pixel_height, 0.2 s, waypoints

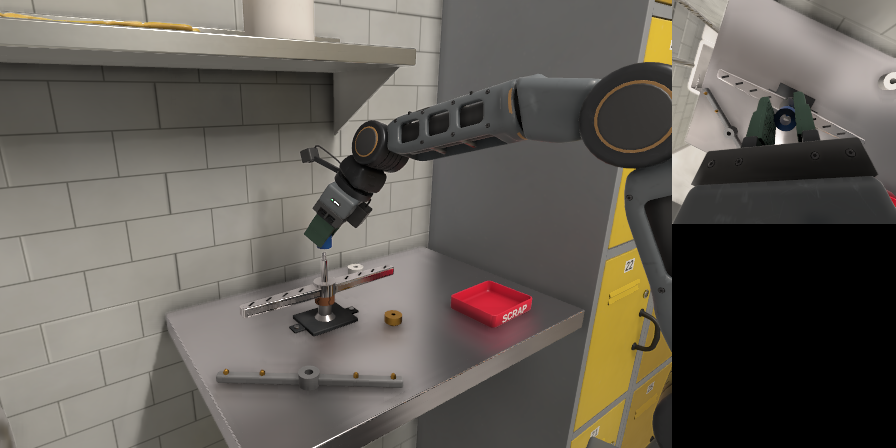R -29 228 711, -53 82 22, 38 0 92, 25. Base. Camera 400, 0 29 96, 100 1 0

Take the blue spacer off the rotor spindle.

R327230176500497500475 B500500500
